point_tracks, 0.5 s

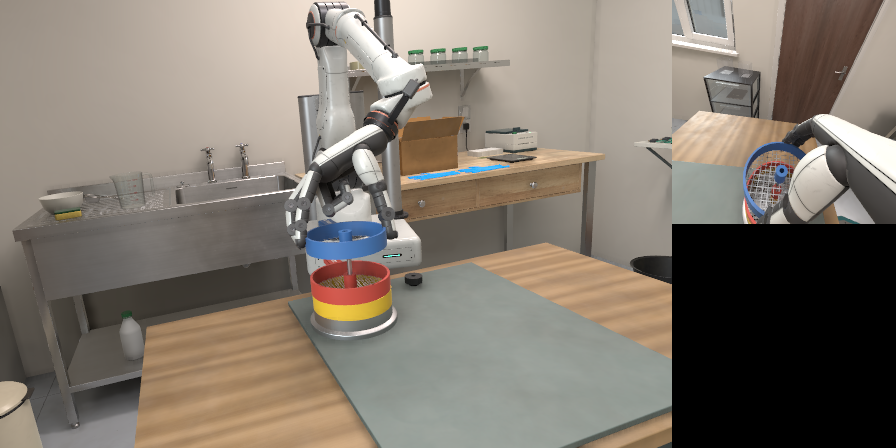R 17 14 788, 9 98 -17, -100 9 -4, 128, tips 21 -7 177, 33 143 178, 9 143 178, -15 61 79, -31 60 72. Base. Camera 379, -8 -96 -25
0: (338.4, 162.3, 0.809)
1: (389.2, 227.1, 0.790)
2: (301.0, 235.1, 0.785)
3: (0.021, -0.007, 0.177)
4: (0.033, 0.143, 0.178)
5: (0.009, 0.143, 0.178)
6: (-0.015, 0.061, 0.079)
7: (-0.031, 0.060, 0.072)
base: (0.000, 0.000, 0.000)

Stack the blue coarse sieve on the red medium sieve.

0: (342.6, 183.3, 0.816)
1: (387.7, 249.1, 0.800)
2: (309.3, 255.3, 0.794)
3: (0.023, 0.036, 0.179)
4: (0.031, 0.119, 0.181)
5: (0.010, 0.122, 0.178)
6: (-0.014, 0.060, 0.079)
